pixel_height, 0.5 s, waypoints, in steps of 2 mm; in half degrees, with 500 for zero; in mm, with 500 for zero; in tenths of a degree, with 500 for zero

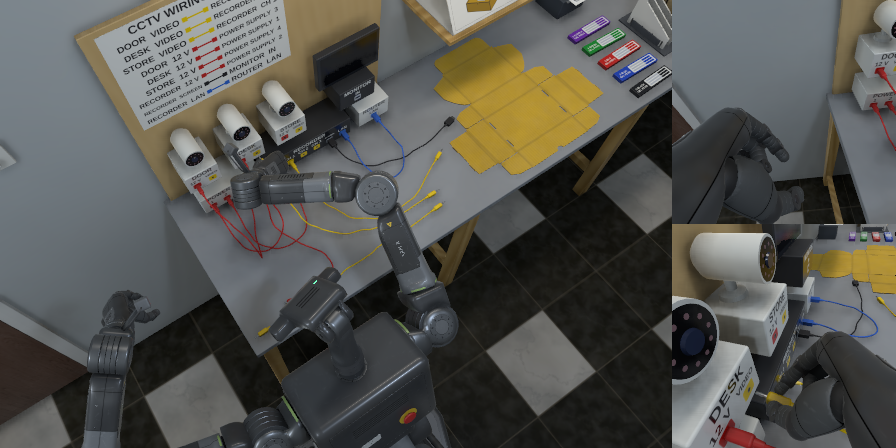R -231 1282 837, -36 77 53, 83 0 56, 2, tips 16 34 124, 16 57 126, 6 45 63, -10 42 56, -22 42 51. L -451 1191 406, 32 88 35, 74 0 -67, 17, tips 15 -25 124, 15 -70 125, 6 -43 74, -10 -40 66, -21 -39 59. Base. Camera 2246, -3 89 45, 100 3 0

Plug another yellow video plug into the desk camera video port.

R263162482500500500498t501506498i501493498m500499502r500500502l501499501 L147305527500500500499t500500500i500500500m500500500r500500500l500500500 B500500500
